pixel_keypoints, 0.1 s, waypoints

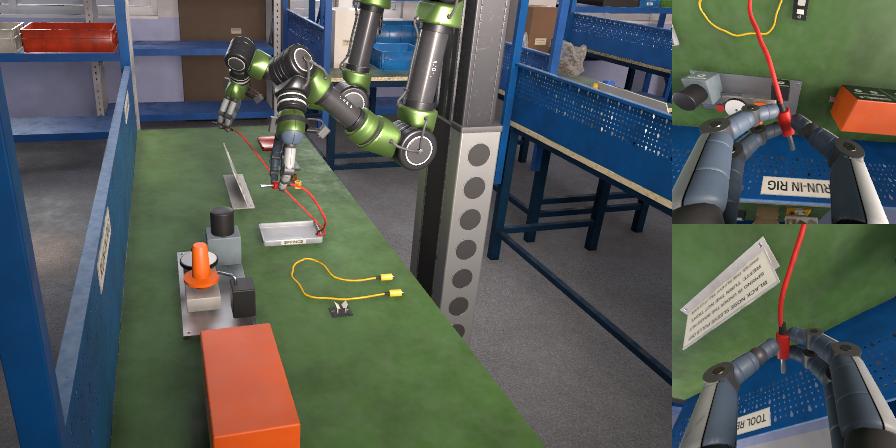R -331 -300 1881, -35 87 35, -19 30 -93, 8, tips 0 -14 144, 12 12 146, -12 10 147. L -114 -90 1295, -19 91 37, 26 41 -88, 9, tips 0 15 145, 12 -14 143, -12 -8 146. Base. Camera 1571, 4 -91 -41

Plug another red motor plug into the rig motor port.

R397266529391321530389323535t500531481i500473485m500470483 L443327457433417459431412454t500480491i500507497m500527483 B500500500
